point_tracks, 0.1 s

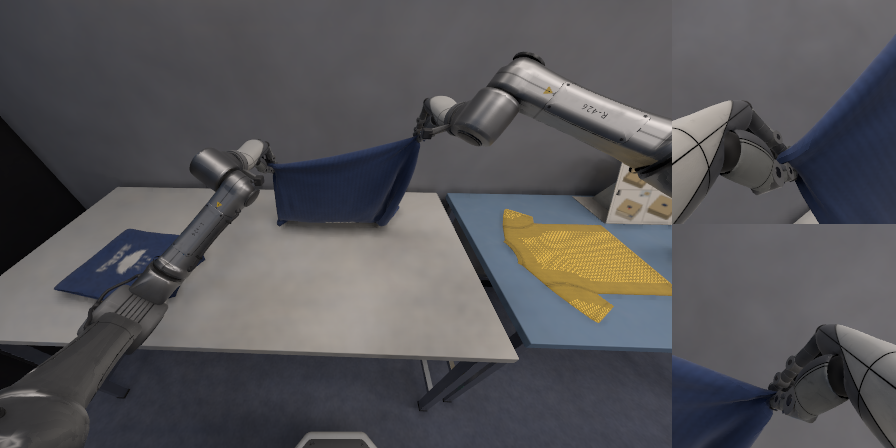R 231 -248 637, -5 21 98, -7 -98 20, 0, tips 17 39 135, 26 52 135, 7 56 138, -11 51 131. L -202 -177 729, 14 22 96, -20 96 -19, 0, tips 18 -45 134, 26 -56 136, 6 -53 136, -11 -51 131. Base. Head 0 42. Camera 650, 0 -74 -67
0: (440.7, 100.9, 0.520)
1: (419.7, 135.7, 0.635)
2: (418.6, 129.2, 0.639)
3: (0.017, 0.039, 0.135)
4: (0.026, 0.052, 0.135)
5: (0.007, 0.056, 0.138)
6: (-0.011, 0.051, 0.131)
10: (252.0, 146.0, 0.613)
11: (269.9, 169.6, 0.727)
12: (271.5, 163.7, 0.731)
13: (0.018, -0.045, 0.134)
14: (0.026, -0.056, 0.136)
15: (0.006, -0.053, 0.136)
16: (-0.011, -0.051, 0.131)
base: (0.000, 0.000, 0.000)
head: (-0.001, 0.732)

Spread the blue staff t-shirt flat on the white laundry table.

0: (438.9, 98.7, 0.530)
1: (418.4, 133.2, 0.646)
2: (417.4, 126.8, 0.650)
3: (0.022, 0.081, 0.113)
4: (0.018, 0.029, 0.123)
5: (0.005, 0.039, 0.129)
10: (253.4, 143.7, 0.625)
11: (270.7, 167.1, 0.739)
12: (272.3, 161.4, 0.742)
13: (0.023, -0.083, 0.113)
14: (0.018, -0.030, 0.124)
15: (0.005, -0.039, 0.128)
base: (-0.013, 0.000, 0.000)
head: (-0.001, 0.730)
